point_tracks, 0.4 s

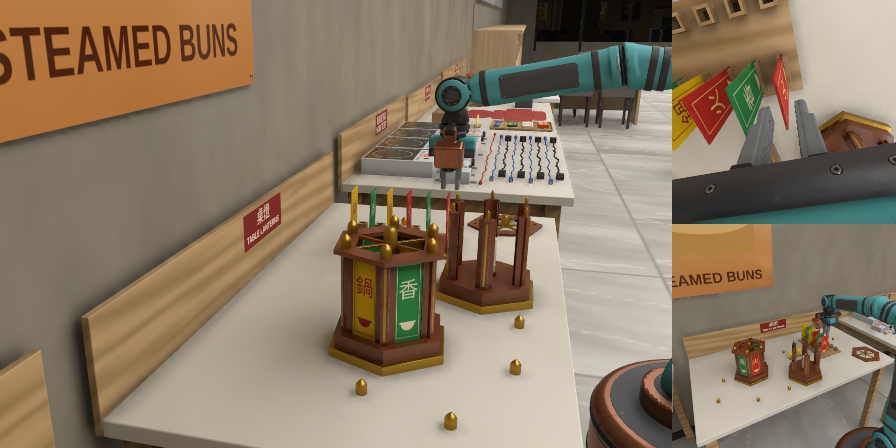R 286 -99 1663, 0 96 29, 97 8 -25, 23. Camera 580, 0 -96 -29
0: (451.9, 135.8, 1.627)
1: (440.8, 183.0, 1.668)
2: (458.1, 184.0, 1.657)

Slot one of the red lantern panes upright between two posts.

0: (451.4, 146.8, 1.635)
1: (440.4, 193.5, 1.675)
2: (457.6, 194.7, 1.664)
